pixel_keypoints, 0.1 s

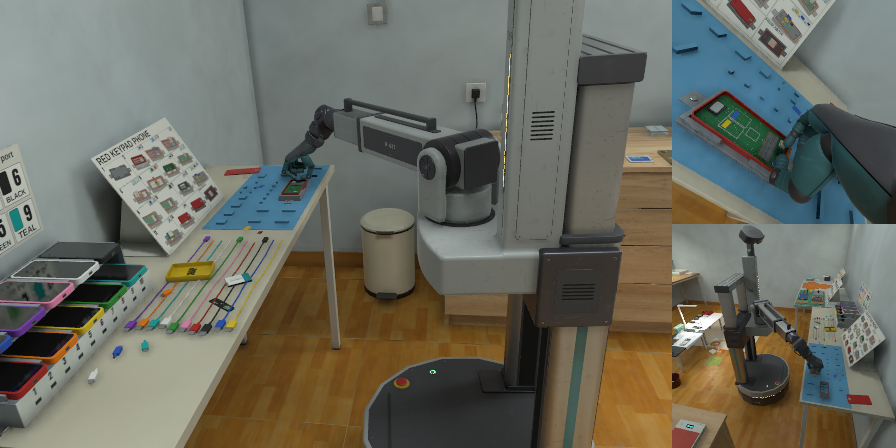R -121 -141 1835, 8 91 41, -98 0 20, 0, tips 18 34 104, 18 62 105, 7 36 84, -8 31 78, -18 33 69. Base. Camera 1405, -7 -91 -40

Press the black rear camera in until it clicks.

R458380500467433499458433500t500500500i500500500m499501502r500500499l500500501 B500500500
